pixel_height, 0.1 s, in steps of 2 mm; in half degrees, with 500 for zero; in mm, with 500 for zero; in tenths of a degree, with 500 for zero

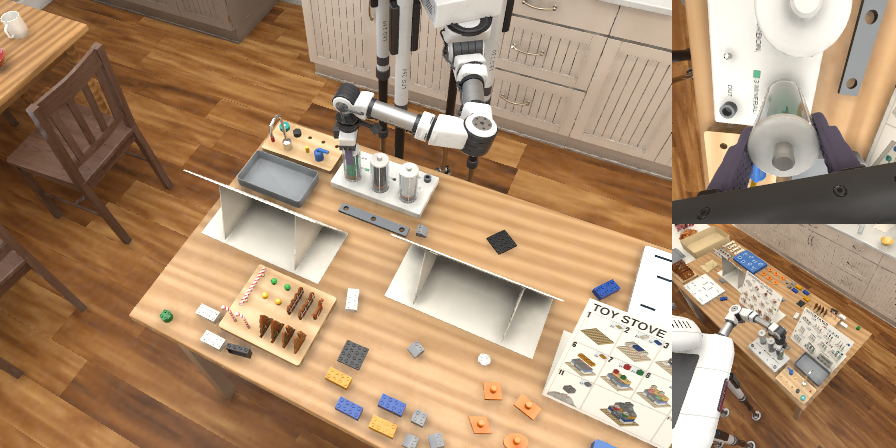R -52 1265 1121, 0 100 0, -14 0 -99, 55. Base. Camera 2249, -6 82 56, 100 8 0

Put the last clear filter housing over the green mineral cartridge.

R351153491501499500510 B500500500
